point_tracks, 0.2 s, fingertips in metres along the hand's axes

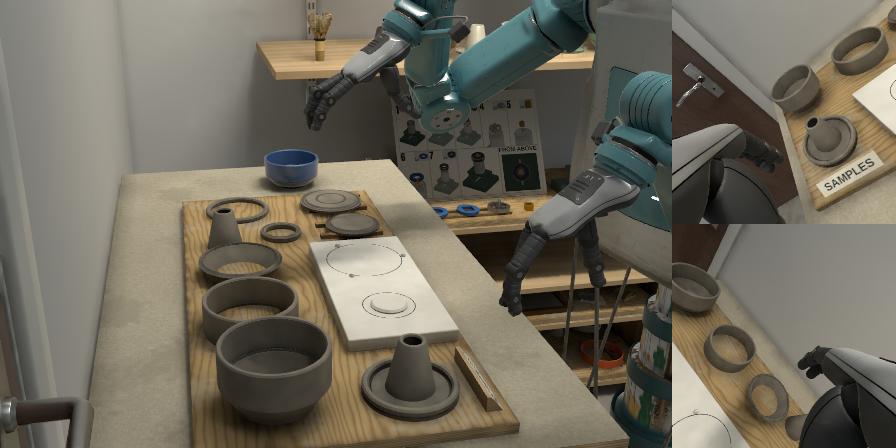R 46 -143 1148, -1 92 39, -92 14 -36, 96, tips 15 -36 106, 21 130 107, 4 130 108. L 242 71 855, 2 92 40, 92 -17 35, 96, tips 15 12 123, 21 -106 124, 4 -106 125. Camera 555, 1 -92 -39
0: (368.0, 44.7, 1.101)
1: (400.9, 122.8, 1.169)
2: (329.7, 130.6, 1.127)
3 thumb: (0.015, -0.036, 0.106)
4 index: (0.021, 0.130, 0.107)
5 middle: (0.004, 0.130, 0.108)
10: (564.6, 185.2, 0.808)
11: (596.3, 276.7, 0.876)
12: (509.7, 297.9, 0.835)
13 thumb: (0.015, 0.012, 0.123)
14 index: (0.021, -0.106, 0.124)
15 middle: (0.004, -0.106, 0.125)

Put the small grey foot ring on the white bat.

0: (367.9, 45.3, 1.102)
1: (400.8, 123.4, 1.169)
2: (329.7, 131.3, 1.127)
5 middle: (0.004, 0.130, 0.109)
10: (561.8, 198.1, 0.812)
11: (594.1, 287.6, 0.880)
12: (507.9, 310.0, 0.840)
